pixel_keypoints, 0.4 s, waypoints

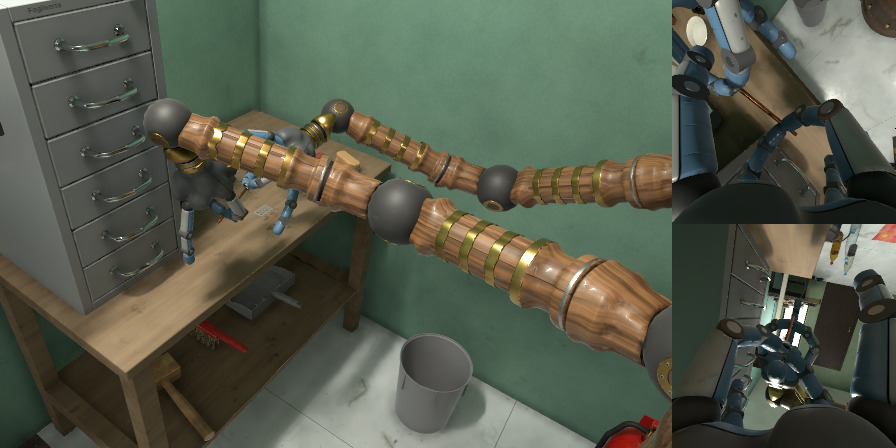R -193 -82 1142, -70 62 -36, 51 7 -86, 14, tips 0 -17 163, 121 0 174, 0 17 163, -121 0 174. L -234 -21 1117, 16 52 84, 82 39 -41, 0, tips 0 9 162, 122 0 174, 0 -9 163, -121 0 175. Camera 860, 8 -79 -60

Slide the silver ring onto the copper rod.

R445407493403454488406454499t500502498i500500500m499494496r500500499 L369434500t500496497i500500500m500504497r500500500
